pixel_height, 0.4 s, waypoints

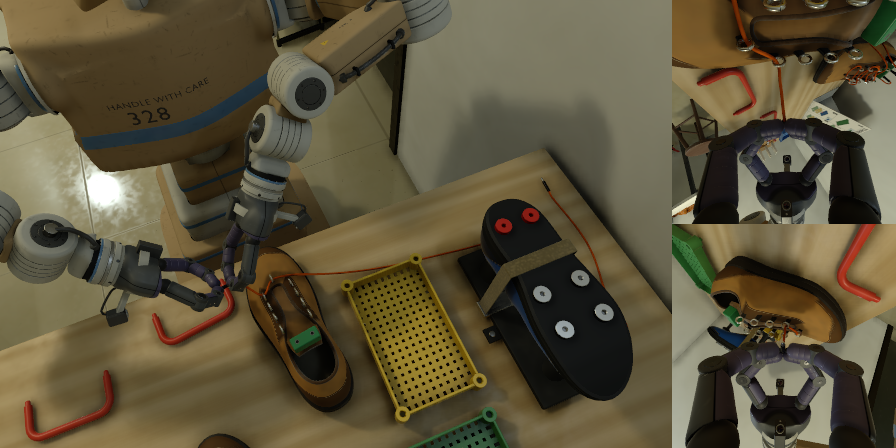R -206 664 257, 76 65 1, -43 50 75, 8, tips 0 -13 131, 0 11 131. L -195 664 263, -39 64 -66, 44 -50 -75, 0, tips 0 9 130, 0 -8 131. Base. Camera 794, -5 88 48, 100 5 0

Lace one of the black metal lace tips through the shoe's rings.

R217288132500500500506t500498500i500503500 L229280136t500487491i500518487 B500500500
